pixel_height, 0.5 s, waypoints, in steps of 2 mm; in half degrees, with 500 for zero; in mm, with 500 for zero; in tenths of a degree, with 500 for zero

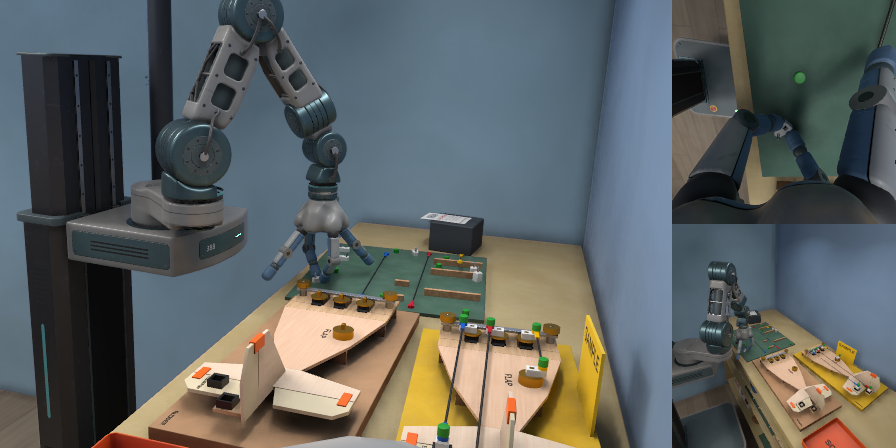R -17 428 1318, 0 100 0, 52 0 -85, 11, tips 0 -14 157, 122 0 140, 0 15 158, -121 0 141. Base. Camera 1254, 1 24 97, 100 -4 0

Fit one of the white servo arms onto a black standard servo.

R320257433500511500489t500502500i500500500m500497499r501500500 B500500500
